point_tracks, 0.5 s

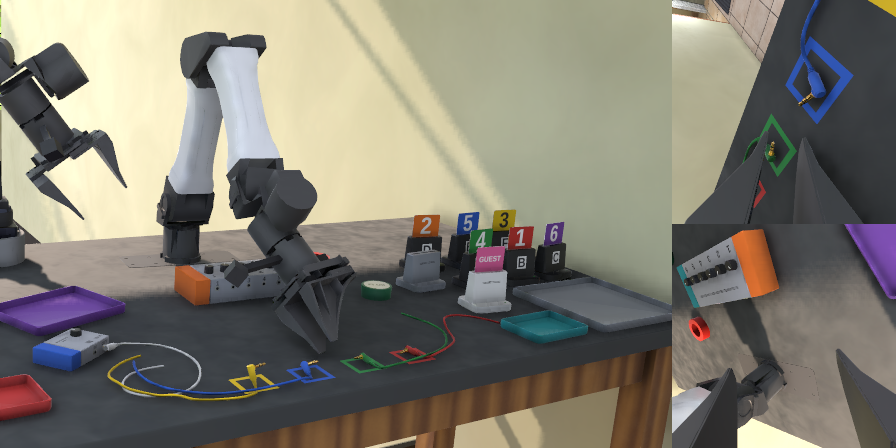R -349 -40 1343, 49 77 42, -76 61 -24, 75. L -16 147 1159, 57 76 -31, -55 63 54, 24. Camera 434, 8 -97 -22
0: (48.9, 130.4, 1.294)
1: (125.1, 176.9, 1.355)
2: (72.8, 215.5, 1.332)
10: (271.2, 265.4, 1.196)
11: (313.1, 348.1, 1.171)
12: (332.0, 328.5, 1.147)

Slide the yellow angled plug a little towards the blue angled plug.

0: (49.0, 130.3, 1.293)
1: (125.3, 176.8, 1.354)
2: (73.0, 215.4, 1.332)
10: (248.1, 236.2, 1.137)
11: (263.9, 330.6, 1.099)
12: (274.9, 314.3, 1.065)
